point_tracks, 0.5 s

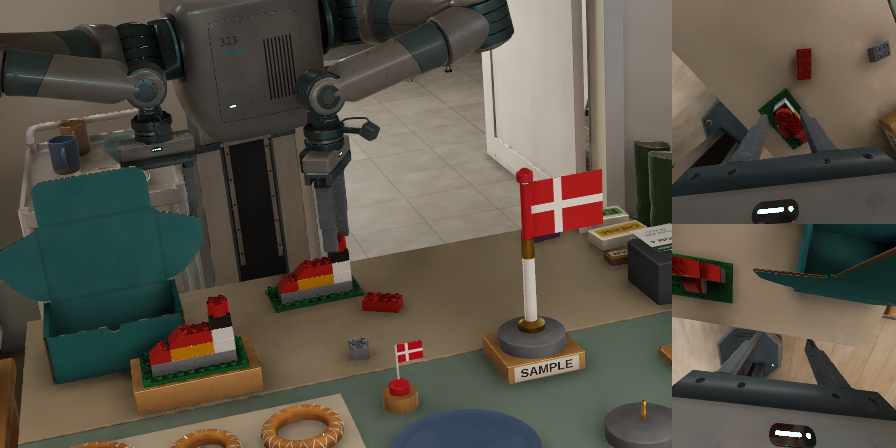R -295 6 1980, 10 93 36, -96 18 -19, 80. L 0 22 1948, 10 93 36, -27 38 -89, 58. Base. Camera 832, -10 -93 -36
0: (157.4, 162.1, 1.937)
1: (196.2, 221.4, 1.989)
2: (139.7, 231.6, 1.970)
10: (327.9, 170.5, 1.905)
11: (329.0, 244.5, 1.913)
12: (341.2, 227.1, 1.983)
base: (0.000, 0.000, 0.000)

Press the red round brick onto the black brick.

0: (157.4, 162.3, 1.937)
1: (196.2, 221.6, 1.989)
2: (139.8, 231.8, 1.970)
10: (366.9, 137.4, 1.913)
11: (366.4, 213.5, 1.912)
12: (380.2, 192.7, 2.001)
